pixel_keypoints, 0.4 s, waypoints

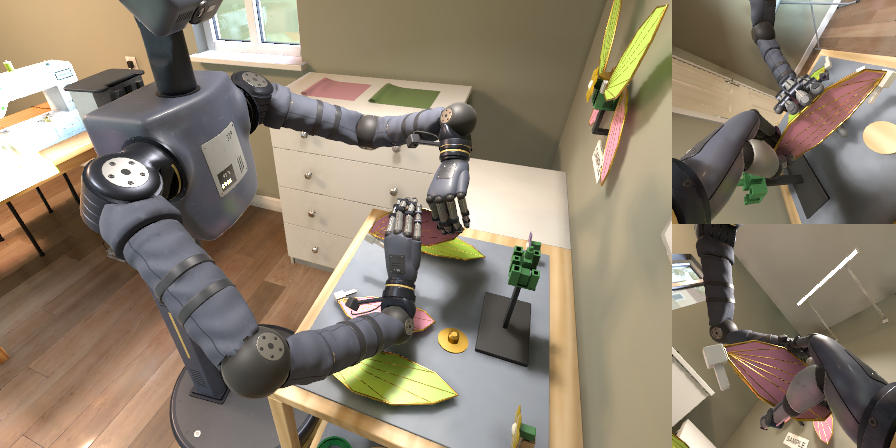R 159 7 856, 44 -52 73, -28 -86 -43, 96, tips 15 -15 121, 21 109 123, 4 110 123, -13 110 120, -28 108 100. L 232 8 806, 27 89 36, 58 -45 68, 0, tips 15 -37 124, 20 -52 125, 3 -50 125, -12 -48 122, -28 -49 110. Base. Camera 1500, -4 -80 -60

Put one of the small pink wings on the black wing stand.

R552550500574532497566473504t500514503i500485503m500483502r500480502l501485508 L601423501611501500608507500t499481492i500511495m501504498r500502499l500500500 B500500500
